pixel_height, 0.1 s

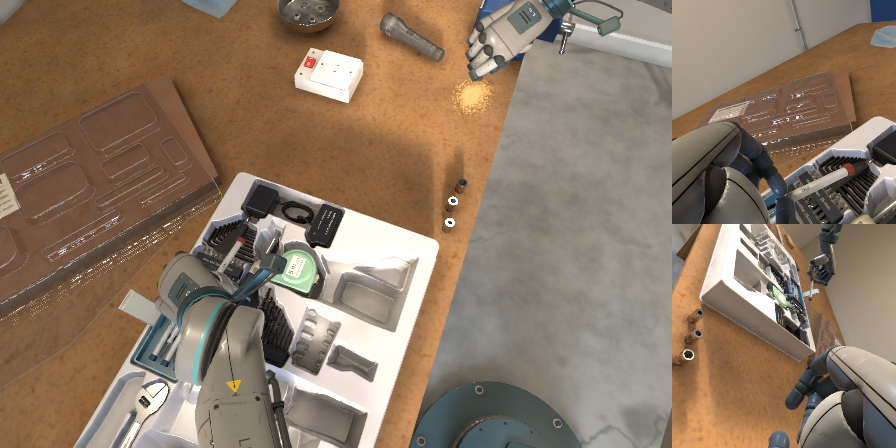R 241 568 561, -23 96 16, -79 -9 -60, 8, tips 18 29 104, 18 67 105, 7 36 87, -8 31 78, -19 32 71. L -178 585 205, 9 95 31, 85 9 -52, 0, tips 18 -38 105, 20 -54 103, 7 -33 70, -8 -29 64, -17 -31 57. Camera 738, -2 90 44, 100 2 0

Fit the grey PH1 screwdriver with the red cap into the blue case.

R481075170t500499500i500500500m500500500r500500499l500500500 L185296147503493500500t501492494i501504498m500500501r500500499l501500501
